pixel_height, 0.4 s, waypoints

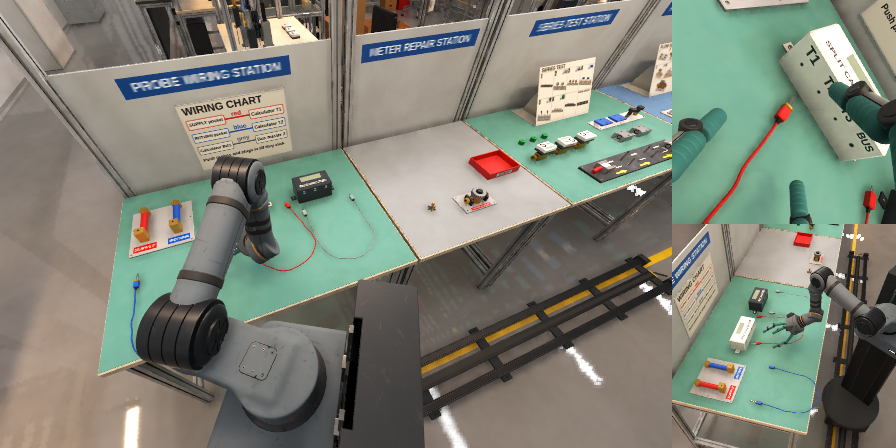R -344 785 623, -50 59 64, -35 -81 47, 107. Base. Camera 860, 0 76 64, 100 0 0

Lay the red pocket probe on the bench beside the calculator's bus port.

R240231054500502499442 B500500500
